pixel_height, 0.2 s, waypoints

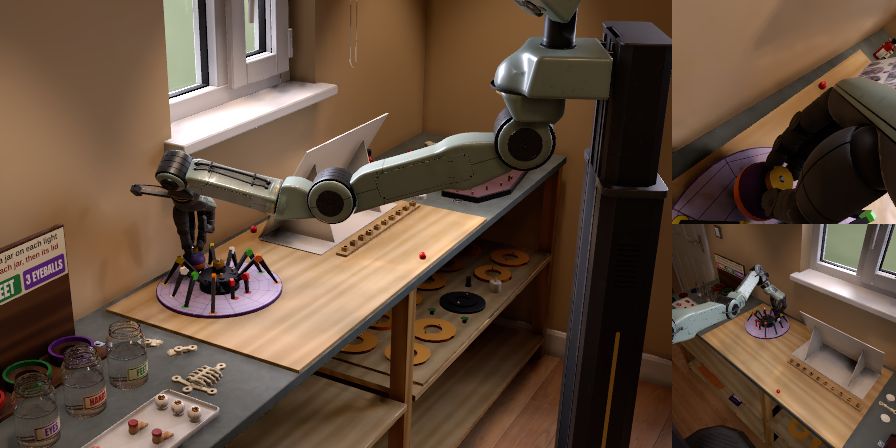R -331 885 2060, 0 100 0, 21 0 98, 18, tips 19 37 149, 31 73 150, 7 75 150, -13 52 67. Base. Camera 979, 0 37 93, 100 -1 0

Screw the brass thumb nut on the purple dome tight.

R191245096500483500501t500499500i501500500m500500499r500499501 B500500500
